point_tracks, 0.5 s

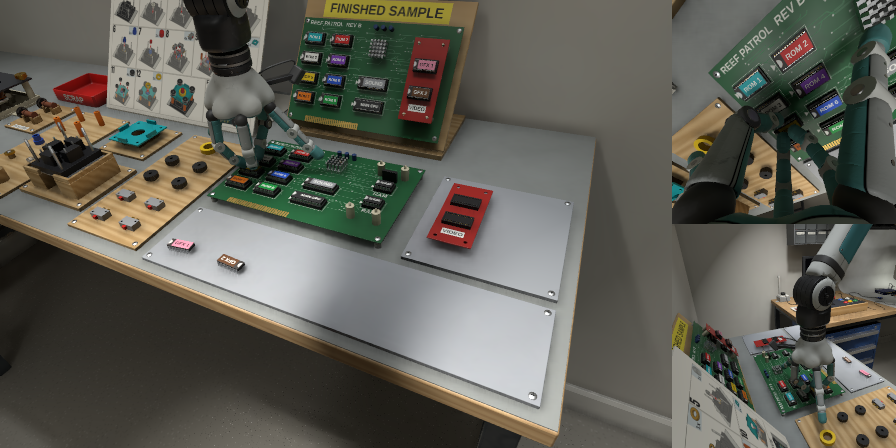R -139 -111 734, 7 77 63, -45 59 -67, 12, tips 0 -14 145, 107 -35 134, 7 11 145, -9 12 145, -110 -36 132. Camera 406, -7 -77 -64
0: (236.0, 87.4, 0.658)
1: (257.1, 152.1, 0.745)
2: (246.1, 161.5, 0.723)
3: (0.000, -0.014, 0.145)
4: (0.107, -0.035, 0.134)
5: (0.007, 0.011, 0.145)
6: (-0.009, 0.012, 0.145)
7: (-0.110, -0.036, 0.132)

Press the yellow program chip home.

0: (237.7, 96.8, 0.668)
1: (258.5, 159.3, 0.755)
2: (247.5, 169.1, 0.734)
3: (0.000, -0.015, 0.146)
4: (0.109, -0.036, 0.133)
5: (0.008, 0.011, 0.146)
6: (-0.009, 0.013, 0.146)
7: (-0.109, -0.036, 0.133)
